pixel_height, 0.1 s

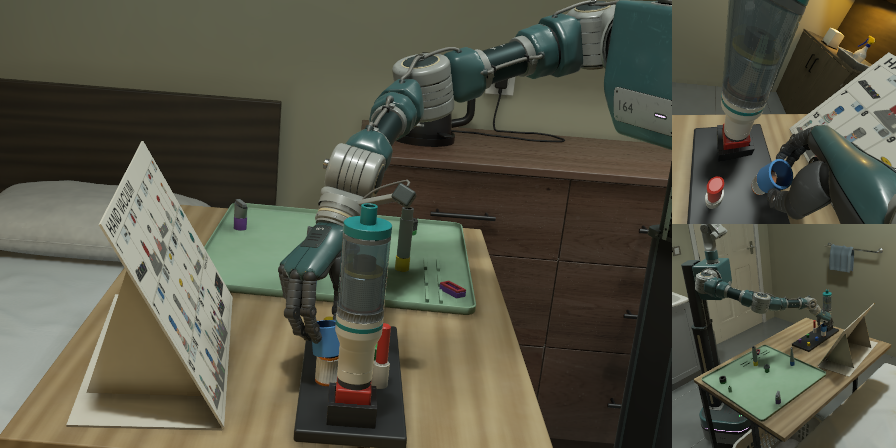R 21 521 1166, 15 98 -14, -67 0 -74, 34, tips 15 21 125, 24 71 126, 7 70 125, -10 41 65, -21 39 58. Base. Camera 615, 2 31 95, 100 -7 0

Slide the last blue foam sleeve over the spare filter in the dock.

R325328093501500501498t500501499i500500500m500500500r500500500l501500499 B500500500
